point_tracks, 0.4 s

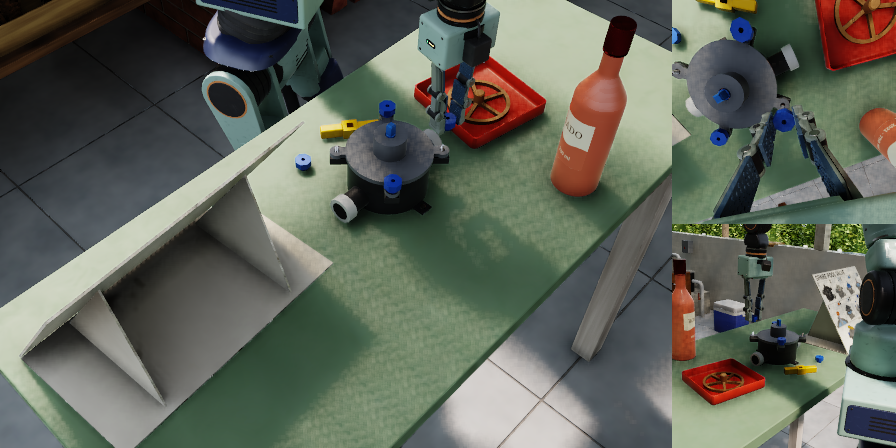R 168 -165 1236, 1 65 76, 82 -44 36, 25. Camera 992, 0 -64 -77
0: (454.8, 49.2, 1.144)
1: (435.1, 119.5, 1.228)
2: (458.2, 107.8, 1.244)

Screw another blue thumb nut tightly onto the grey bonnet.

0: (452.4, 57.8, 1.156)
1: (434.5, 126.0, 1.241)
2: (454.6, 115.9, 1.255)
